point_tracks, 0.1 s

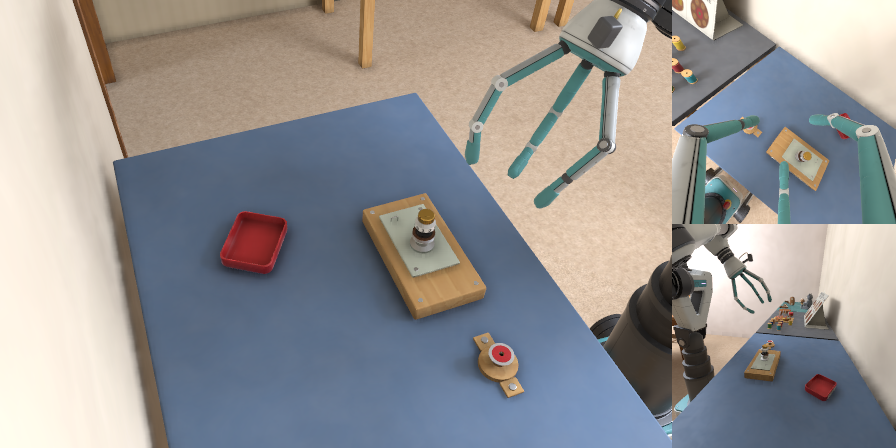R 200 -57 735, -47 81 35, -51 -58 63, 88, tips 0 -49 200, 44 25 200, -44 26 200. Camera 759, 0 -67 -75
0: (574.0, 79.7, 0.693)
1: (544.3, 198.8, 0.701)
2: (479.6, 148.9, 0.769)
3: (0.000, -0.049, 0.200)
4: (0.044, 0.025, 0.200)
5: (-0.044, 0.026, 0.200)

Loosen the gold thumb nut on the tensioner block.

0: (558.3, 90.7, 0.715)
1: (506.9, 194.9, 0.728)
2: (473.8, 155.6, 0.794)
3: (0.000, -0.037, 0.200)
4: (0.034, 0.019, 0.200)
5: (-0.034, 0.020, 0.200)
